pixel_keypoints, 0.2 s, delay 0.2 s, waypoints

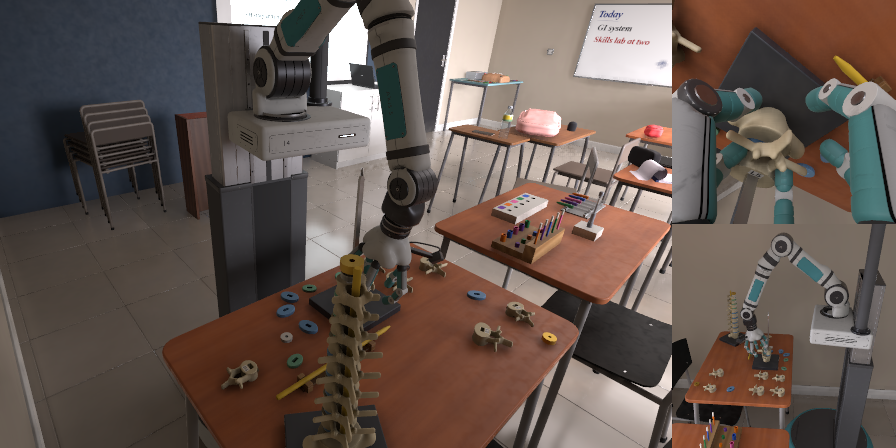R 78 131 847, -23 80 56, -88 7 -47, 70, tips 0 -43 147, 40 -13 147, 25 35 147, -25 35 147, -41 -13 146. Base. Camera 574, 5 -90 -44

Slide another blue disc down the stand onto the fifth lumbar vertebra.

R565504460563569462530577463t500502500i498500500m500500500r501499500l501500500 B499500500
